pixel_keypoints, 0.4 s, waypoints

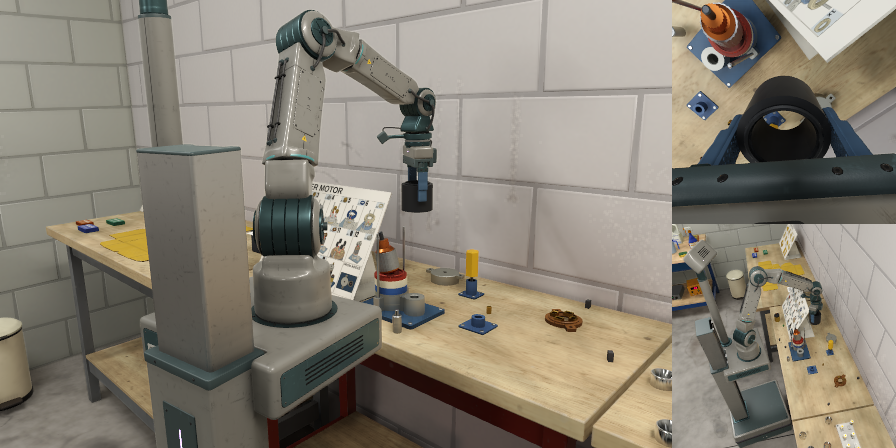R 205 -76 1343, 3 97 22, -13 -22 97, 78. Base. Camera 500, -3 -97 -22

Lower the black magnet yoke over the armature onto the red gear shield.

R559377438564457441555449437 B500500500
